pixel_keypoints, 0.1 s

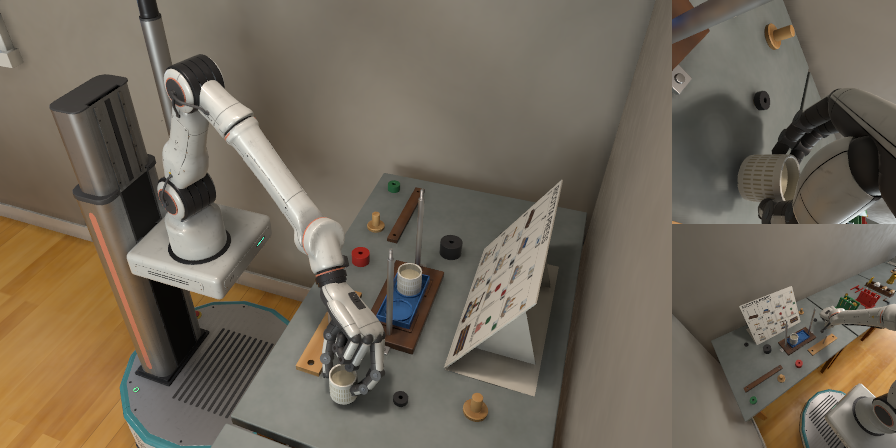R 16 313 1196, -28 95 15, 84 31 -45, 51, tips 22 30 176, 34 103 178, 9 102 178, -14 58 82, -31 58 75. Base. Camera 1055, -4 -78 -62

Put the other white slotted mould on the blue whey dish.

R520615498493688494517705500t501515497i499491498m500493498r500501498l500500499 B500500500
